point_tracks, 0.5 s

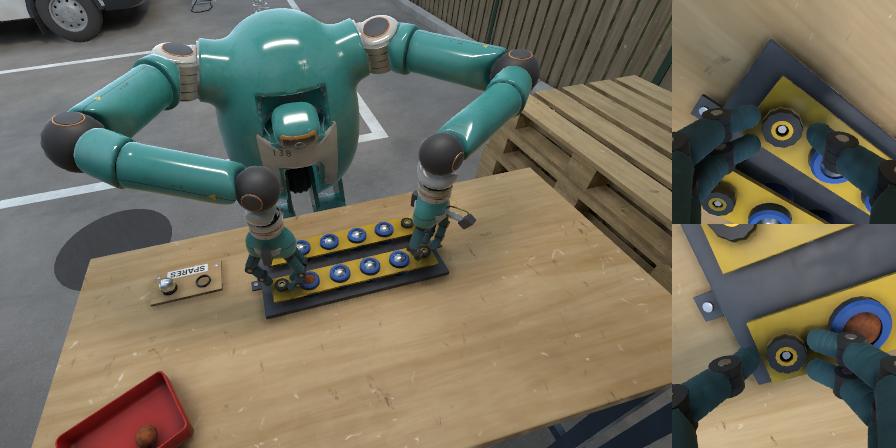R -112 113 729, 4 71 70, 100 -1 -5, 31, tips 0 -25 145, 12 24 146, -12 23 146. L 189 50 770, 6 71 70, -66 55 -51, 31, tips 0 24 145, 12 -24 147, -12 -24 147. Base. Camera 1493, -5 -71 -70
0: (269.0, 238.1, 0.645)
1: (266.6, 278.9, 0.730)
2: (291.9, 278.9, 0.727)
3: (0.000, -0.025, 0.145)
4: (0.012, 0.024, 0.146)
5: (-0.012, 0.023, 0.146)
10: (431.0, 204.2, 0.686)
11: (417.2, 253.7, 0.756)
12: (430.0, 239.5, 0.783)
13: (0.000, 0.024, 0.145)
14: (0.012, -0.024, 0.147)
15: (-0.012, -0.024, 0.147)
base: (0.000, 0.000, 0.000)

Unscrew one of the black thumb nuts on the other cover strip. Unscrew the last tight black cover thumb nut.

0: (269.7, 237.2, 0.646)
1: (277.1, 268.7, 0.747)
2: (282.9, 287.8, 0.712)
3: (0.000, -0.024, 0.145)
10: (430.1, 203.3, 0.687)
11: (410.9, 242.9, 0.778)
12: (435.1, 248.1, 0.764)
